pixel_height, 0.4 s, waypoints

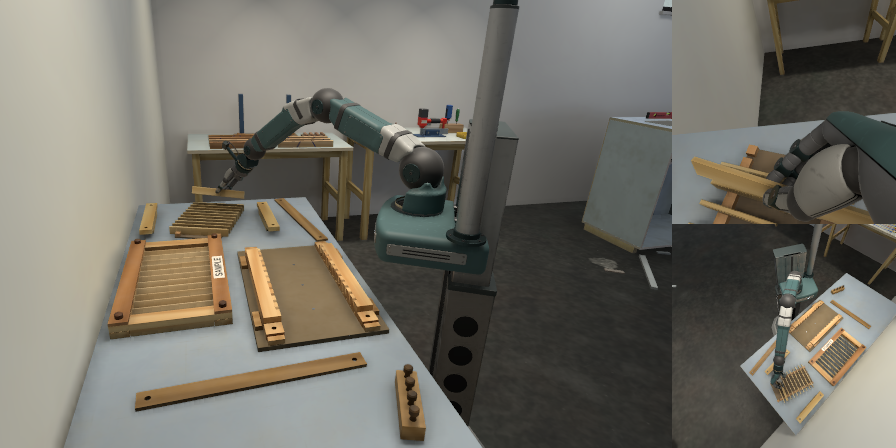R -406 522 1583, -67 71 -22, 5 33 94, 2, tips 15 38 125, 21 54 125, 4 55 125. Base. Camera 617, 2 37 93, 100 -5 0

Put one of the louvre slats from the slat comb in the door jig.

R212203095478506502499t502512496i499493497m500495498 B500500500
